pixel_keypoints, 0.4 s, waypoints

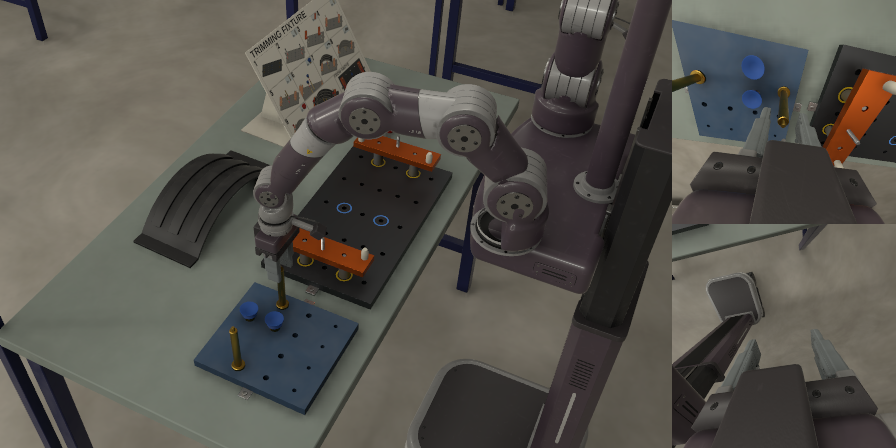R 585 -362 1845, 0 72 70, 46 -62 64, 74. L -116 92 1610, 1 72 69, 45 -62 64, 38. Base. Camera 1320, 0 -72 -69

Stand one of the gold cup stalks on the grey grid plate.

R754205500 L441533526451579525438606525 B500500500
